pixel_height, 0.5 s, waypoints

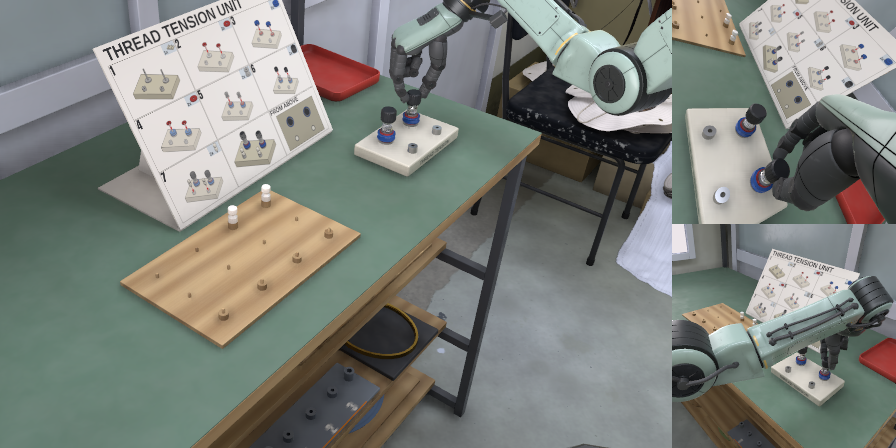R 183 628 1291, 0 100 0, -99 0 -13, 9, tips 11 36 149, 28 74 150, 8 54 84, -13 50 74. Camera 721, 3 59 81, 100 -6 0

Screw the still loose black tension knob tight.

R413090095500499500507t509494500i493506500m500500500r500500500
